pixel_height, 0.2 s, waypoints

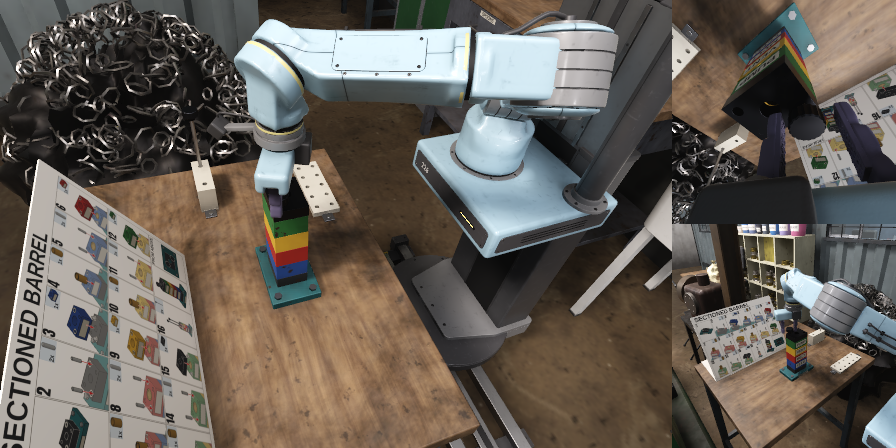R -54 440 499, 0 100 0, -6 0 -100, 41. Base. Camera 667, 5 72 70, 100 -7 0

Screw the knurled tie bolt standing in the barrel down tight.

R274187228500445500500 B500500500
